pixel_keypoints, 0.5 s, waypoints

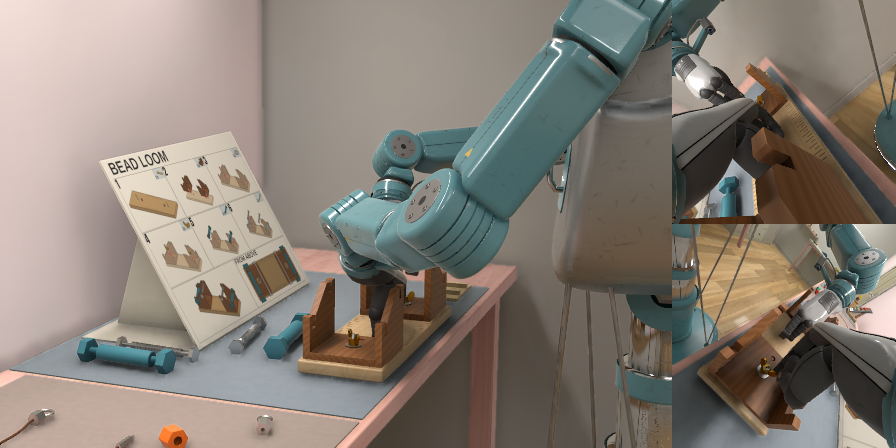R 88 103 1670, -1 98 19, -21 19 -96, 0, tips 21 43 80, 18 45 124, 6 44 74. L 74 163 1560, 1 97 25, -35 23 -91, 8, tips 18 -30 103, 18 -64 106, 6 -43 73. Base. Camera 471, 0 -98 -19

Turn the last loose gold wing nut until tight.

R563483512563593512561597512t500501500i499508502m500500500 L551559501547685499554673502t500502503i500498502m500500499 B500500500
